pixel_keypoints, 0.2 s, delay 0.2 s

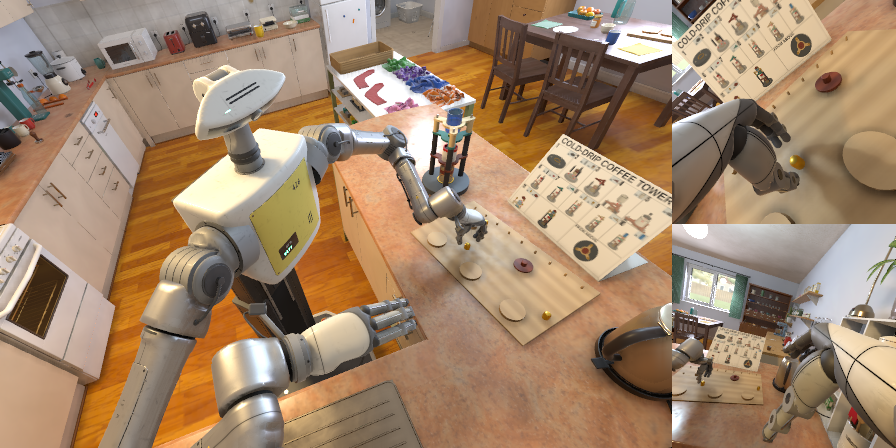R 67 170 542, 54 16 83, 78 -47 -42, 104, tips 9 -10 133, 25 112 135, 7 113 135, -11 113 131. L 469 54 1090, 13 70 70, -96 28 -10, 47, tips 13 -19 134, 25 -82 136, 7 -82 136, -11 -44 72. Base. Camera 927, -13 -69 -71

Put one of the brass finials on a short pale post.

R500654500509659500567623500t500500500i500500500r500500500 L636491513623529513635524511t502489500i500512500m500511500r500500499 B500500500
